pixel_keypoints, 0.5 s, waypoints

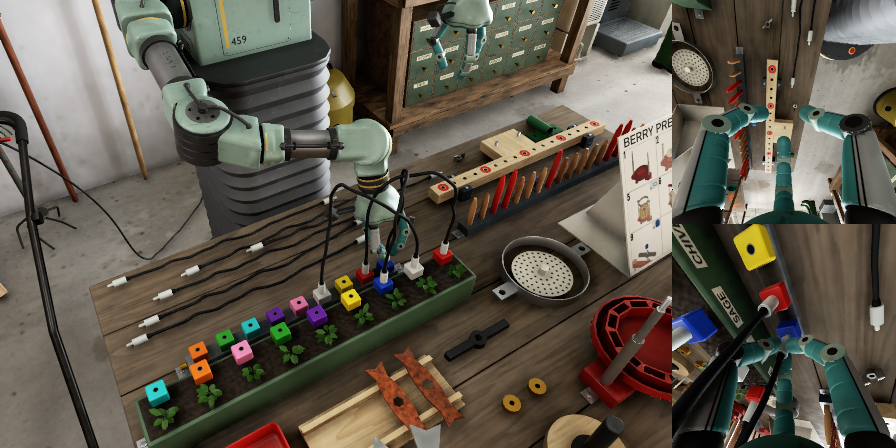R 100 56 985, 19 84 51, 35 -55 76, 7, tips 0 -12 144, 9 5 144, -11 7 144. L 250 -326 1008, 0 72 70, -91 -29 29, 41, tips 0 29 146, 25 -14 146, -25 -15 146. Base. Camera 802, 0 -72 -70

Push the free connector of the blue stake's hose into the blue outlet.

R540468506544554498551534513t500525483i469482471m532481472 L631174501603259502635268500t500500500i501500500m500500500 B500500500
